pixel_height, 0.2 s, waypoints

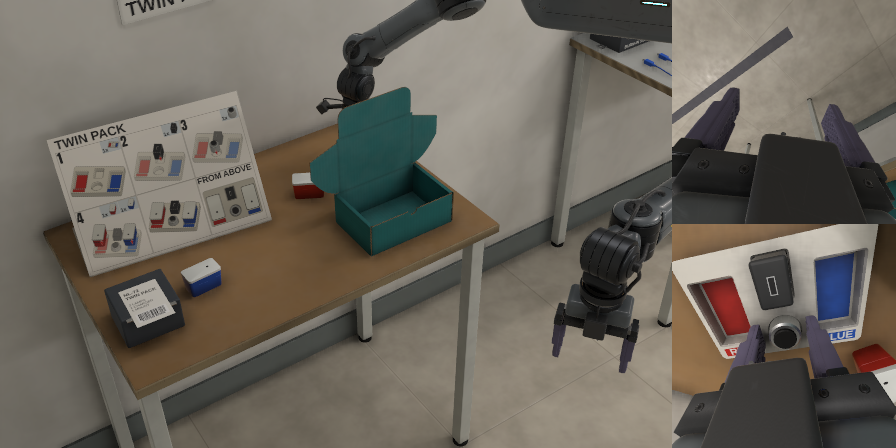R 0 1169 1744, 0 100 0, -24 0 -97, 48. L 363 1041 966, 0 100 0, -93 0 37, 94. Base. Camera 1203, -3 62 79, 100 5 0

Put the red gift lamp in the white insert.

R357155045 B500500500
